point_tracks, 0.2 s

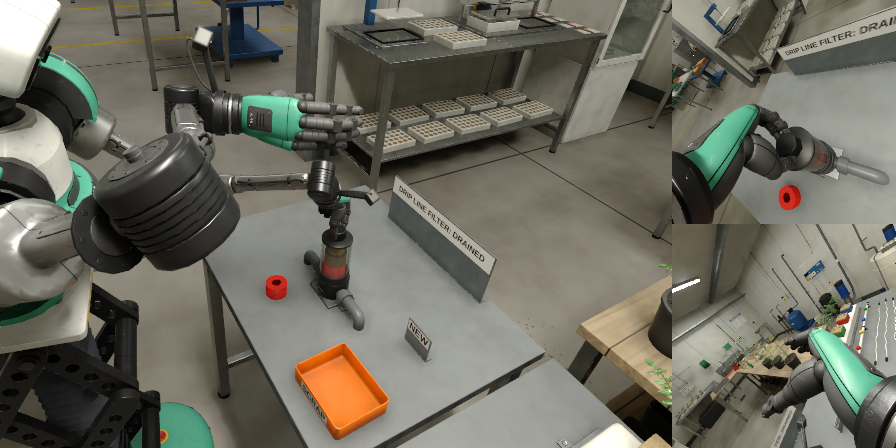R -10 -183 754, 75 -22 62, 65 38 -66, 96, tips 15 -12 123, 21 106 124, 4 106 125, -13 107 122, -28 104 102. L 2 16 1144, -7 80 59, -28 55 -78, 28, tips 15 -24 124, 24 -69 125, 5 -66 124, -10 -41 58, -21 -41 52. Base. Camera 910, 8 -79 -61
0: (263.7, 111.5, 0.680)
1: (306.0, 97.6, 0.793)
2: (353.8, 114.1, 0.716)
3: (0.015, -0.012, 0.123)
4: (0.021, 0.106, 0.124)
5: (0.004, 0.106, 0.125)
6: (-0.013, 0.107, 0.122)
7: (-0.028, 0.104, 0.102)
10: (339.7, 186.8, 1.073)
11: (333.0, 235.7, 1.125)
12: (338.7, 224.1, 1.163)
13: (0.015, -0.024, 0.124)
14: (0.024, -0.069, 0.125)
15: (0.005, -0.066, 0.124)
16: (-0.010, -0.041, 0.058)
17: (-0.021, -0.041, 0.052)
base: (0.000, 0.000, 0.000)

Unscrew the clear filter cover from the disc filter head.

0: (264.9, 111.5, 0.682)
1: (306.9, 97.7, 0.794)
2: (354.8, 114.1, 0.718)
10: (341.2, 187.3, 1.075)
11: (334.8, 234.6, 1.131)
12: (338.6, 225.8, 1.160)
13: (0.015, -0.023, 0.124)
14: (0.024, -0.070, 0.125)
15: (0.005, -0.067, 0.124)
16: (-0.010, -0.041, 0.059)
17: (-0.021, -0.040, 0.053)
